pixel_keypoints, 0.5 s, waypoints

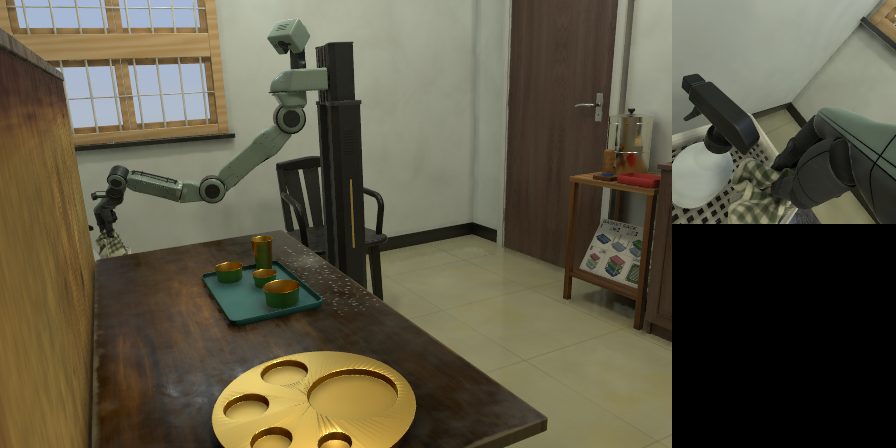R -906 35 2053, 4 97 25, -76 -13 64, 0, tips 18 45 149, 30 61 150, 9 63 150, -14 52 68. Base. Camera 1185, -5 -97 -25

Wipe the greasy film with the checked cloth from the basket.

R262422484269467484266466485t506539482i496481491m497482490r500500500 B500500500
